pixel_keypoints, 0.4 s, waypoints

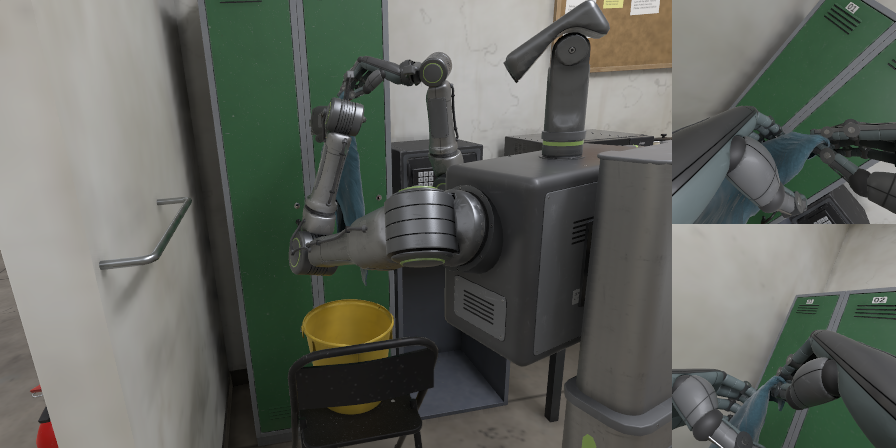R 27 -352 1221, -70 59 40, -57 -80 18, 0, tips 21 47 149, 27 63 150, 8 60 151, -15 57 145, -32 60 130. L 20 -287 1229, 47 -10 88, 88 9 -46, 92, tips 18 -1 148, 25 -110 149, 5 -110 149, -15 -111 145, -32 -111 128. Camera 1400, -6 -96 -29

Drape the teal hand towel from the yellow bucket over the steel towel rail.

R541259499511311499507302499t501538481i496477490m497488493r500501500l500500500 L485336500522343502491344497t500493500i500507500m500506500r500506500l500509502
